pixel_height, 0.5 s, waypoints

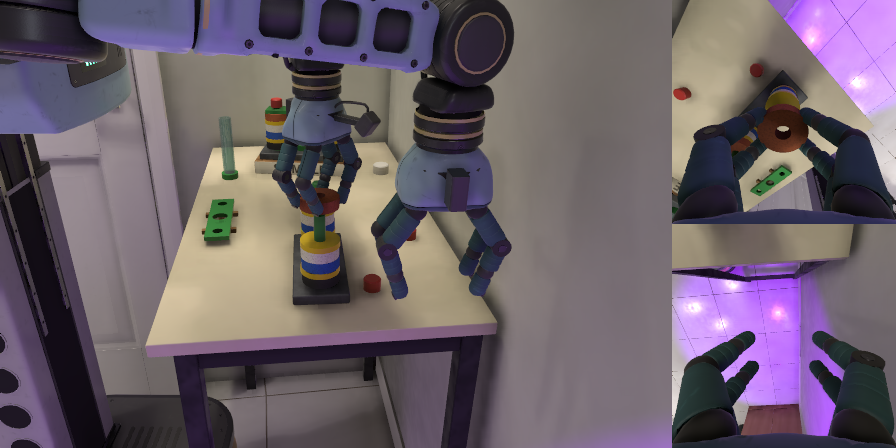R 97 273 445, 0 100 0, 100 0 6, 59, tips 19 -37 131, 19 37 131, -19 37 131, -19 -38 131. L -23 274 644, 0 100 1, -66 0 -75, 31, tips 19 23 130, 19 -25 131, -19 -25 131, -19 23 130. Base. Camera 424, 0 44 90, 100 0 0

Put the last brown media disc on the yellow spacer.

R434273151500500500501t500500500i500500500m500501500r500499500 L318213123500500500485t499484495i500525491m500527489r500476490 B500500500
